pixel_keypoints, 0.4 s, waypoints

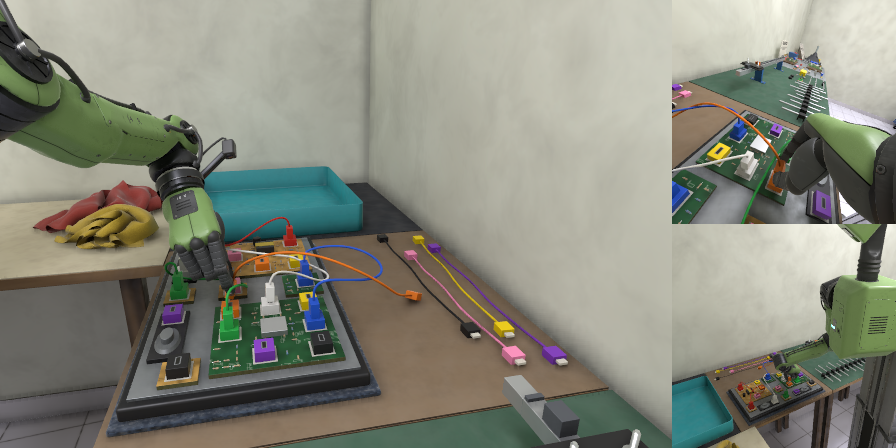R -149 80 620, 31 89 34, 22 28 -94, 6, tips 15 32 124, 15 61 125, 7 45 63, -10 43 55. Base. Camera 359, -1 -95 -32

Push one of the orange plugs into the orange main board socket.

R361476505395588500395596509t502518494i503482494m500500500r500499501 B500500500
